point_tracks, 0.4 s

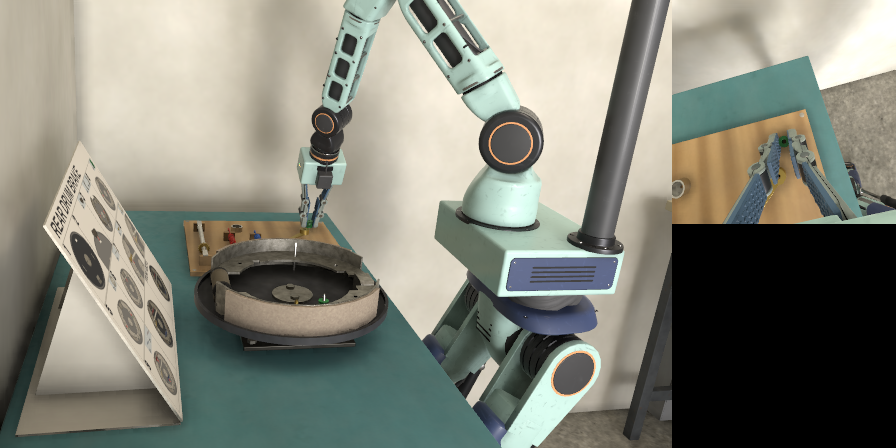R -61 -15 1576, -19 74 65, 96 1 27, 14. Base. Camera 514, 9 -94 -32
0: (317.8, 176.5, 1.499)
1: (301.8, 216.7, 1.572)
2: (316.0, 216.9, 1.581)
base: (0.000, 0.000, 0.000)

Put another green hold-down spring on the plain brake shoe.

0: (318.0, 171.0, 1.473)
1: (304.7, 212.1, 1.548)
2: (313.2, 212.2, 1.553)
